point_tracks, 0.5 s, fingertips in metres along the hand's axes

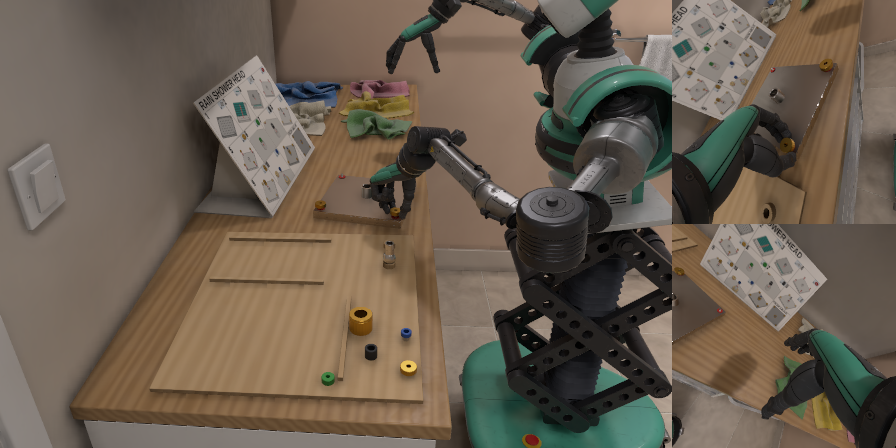R 202 -403 1495, 3 87 49, -99 -2 10, 96, tips 15 -12 123, 21 106 124, 4 106 125, -13 107 122, -28 104 102. L 131 -30 1245, 4 87 49, 59 38 -71, 23, tips 16 -29 124, 24 -67 126, 6 -67 125, -9 -40 61, -21 -40 55. Base. Camera 625, -3 -87 -49
0: (414.4, 19.6, 1.437)
1: (435.3, 67.7, 1.489)
2: (390.3, 68.0, 1.501)
3 thumb: (0.015, -0.012, 0.123)
4 index: (0.021, 0.106, 0.124)
5 middle: (0.004, 0.106, 0.125)
6 ring: (-0.013, 0.107, 0.122)
7 little: (-0.028, 0.104, 0.102)
10: (396.0, 157.9, 1.186)
11: (402.1, 212.9, 1.230)
12: (388.9, 205.8, 1.260)
13 thumb: (0.016, -0.029, 0.124)
14 index: (0.024, -0.067, 0.126)
15 middle: (0.006, -0.067, 0.125)
16 ring: (-0.009, -0.040, 0.061)
17 little: (-0.021, -0.040, 0.055)
base: (0.000, 0.000, 0.000)

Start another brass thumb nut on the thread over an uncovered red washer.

0: (414.2, 19.6, 1.437)
1: (435.1, 67.7, 1.490)
2: (390.1, 68.0, 1.501)
10: (396.1, 157.6, 1.187)
11: (404.3, 208.1, 1.247)
12: (385.7, 209.4, 1.245)
13 thumb: (0.015, -0.029, 0.124)
14 index: (0.024, -0.063, 0.125)
15 middle: (0.006, -0.065, 0.125)
16 ring: (-0.010, -0.040, 0.066)
17 little: (-0.021, -0.039, 0.059)
